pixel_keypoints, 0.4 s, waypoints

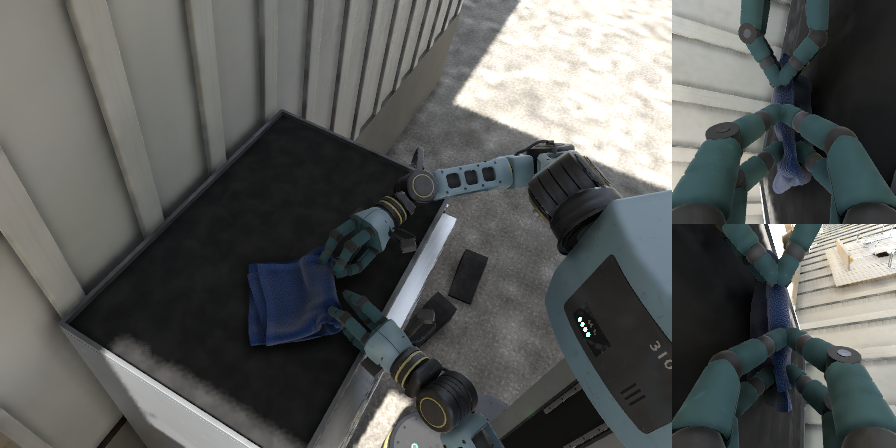R -4 73 881, -71 63 -32, -21 -62 -75, 0, tips 19 -3 131, 19 6 133, -19 6 131, -19 -13 130. L 13 139 831, -66 -52 54, 21 57 80, 0, tips 19 2 131, 19 -6 133, -19 -4 130, -19 15 130. Camera 793, 10 -62 -78

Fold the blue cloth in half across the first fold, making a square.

R533478464487548463483538462t500529479i500455459m500460465r500539472 L547673445496611457492603457t500469477i500545460m500538467r500460471
